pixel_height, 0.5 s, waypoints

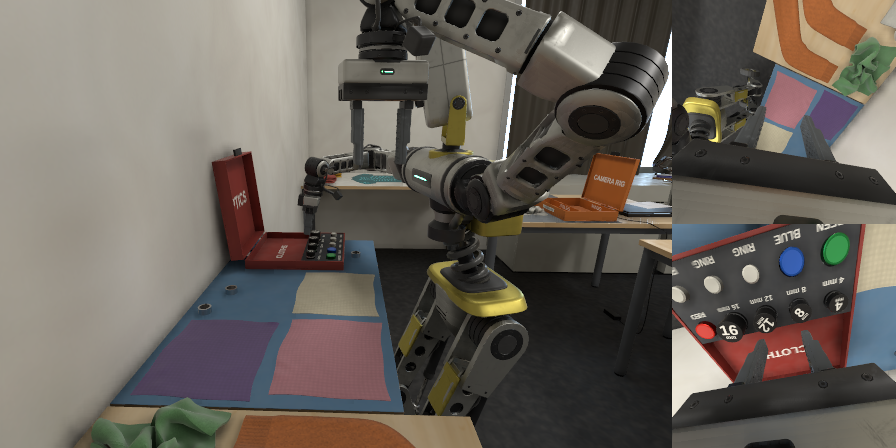R -94 365 1195, -15 99 1, -4 0 -100, 48. L 61 53 522, 0 100 0, -99 0 -14, 50. Base. Camera 466, 0 28 96, 100 0 0

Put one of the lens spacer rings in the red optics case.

R287247100499500484500 L379155412500500500500 B500500500
